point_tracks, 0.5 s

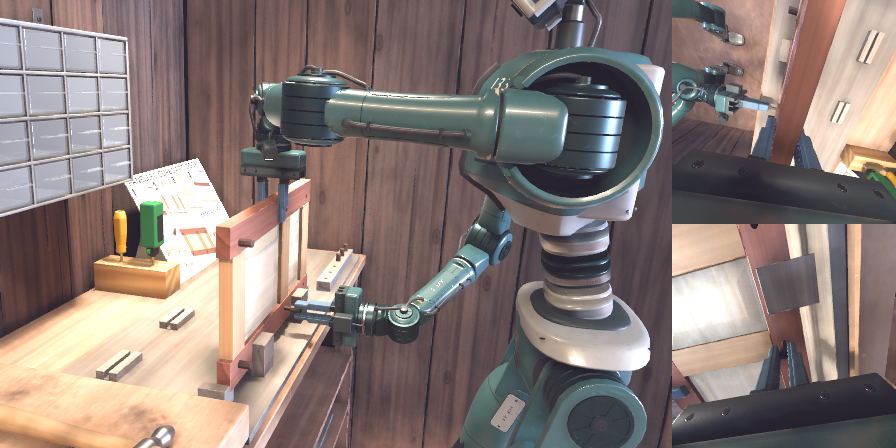R -71 175 1137, -98 -10 20, -4 97 25, 12. L -119 -18 1047, -5 97 25, -98 -10 19, 24. Base. Camera 1279, 5 -97 -24
0: (358.2, 316.8, 1.113)
1: (300.2, 301.8, 1.133)
2: (299.8, 316.5, 1.141)
10: (273.0, 149.4, 1.018)
11: (260.4, 212.5, 1.052)
12: (282.8, 214.7, 1.043)
base: (0.000, 0.000, 0.000)

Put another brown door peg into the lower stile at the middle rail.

0: (350.1, 315.8, 1.117)
1: (292.6, 298.3, 1.135)
2: (292.0, 317.7, 1.146)
10: (272.9, 149.7, 1.018)
11: (266.2, 213.4, 1.050)
12: (276.6, 214.4, 1.046)
